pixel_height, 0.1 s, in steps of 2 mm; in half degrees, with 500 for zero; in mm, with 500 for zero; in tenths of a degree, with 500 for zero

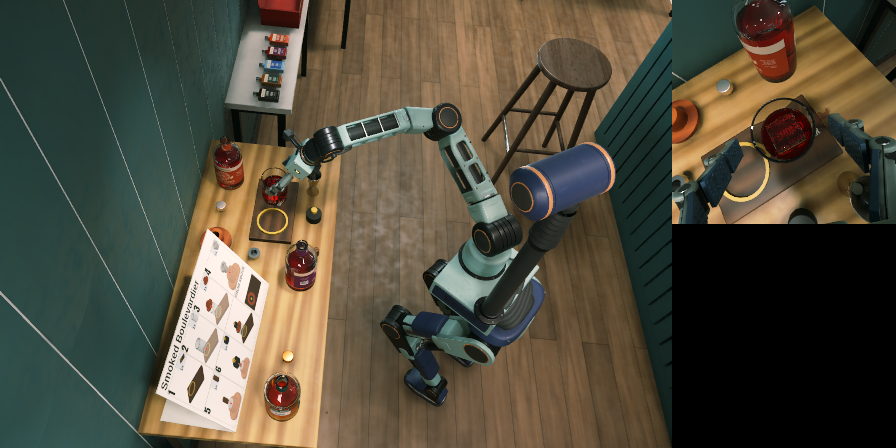R -72 1357 1039, -49 85 20, 38 0 93, 108. Base. Camera 2330, 6 84 54, 100 -7 0

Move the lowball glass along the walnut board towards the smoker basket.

R275180475500500500500 B500500500
